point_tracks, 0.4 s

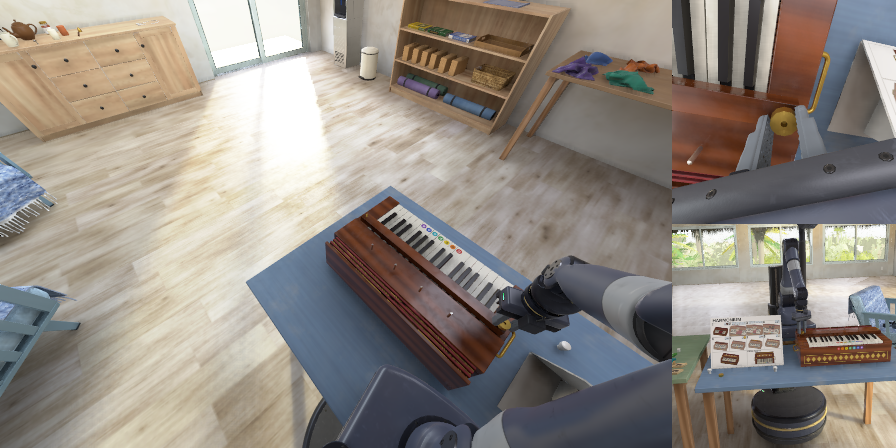R 406 237 583, 0 63 78, 93 29 -23, 26. Base. Camera 775, 0 -63 -78
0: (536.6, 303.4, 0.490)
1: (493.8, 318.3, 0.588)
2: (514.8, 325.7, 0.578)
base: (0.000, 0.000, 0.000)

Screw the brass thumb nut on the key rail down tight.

0: (537.1, 303.2, 0.488)
1: (491.9, 317.4, 0.588)
2: (517.6, 326.4, 0.575)
